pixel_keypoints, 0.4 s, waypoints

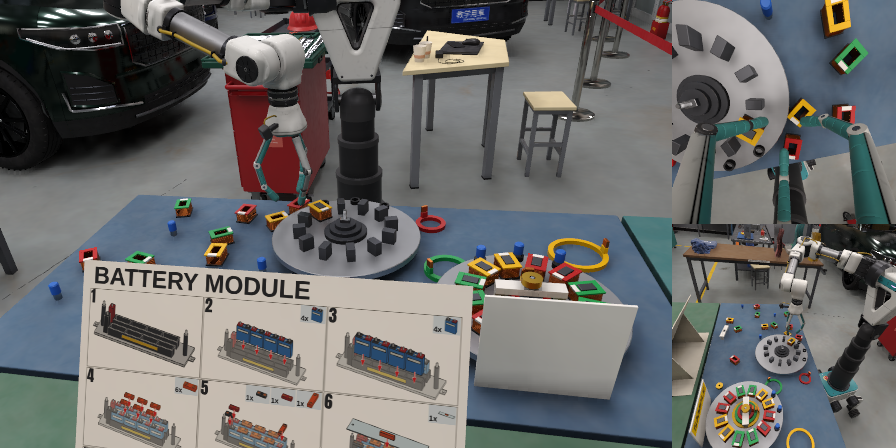R -95 -64 1127, 4 87 49, -60 -37 71, 56, tips 0 -34 199, 30 17 199, -30 17 199. Base. Camera 573, -4 -87 -49

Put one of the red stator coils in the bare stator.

R401383544418466543399449542t500500500i500500500m500500500 B500500500
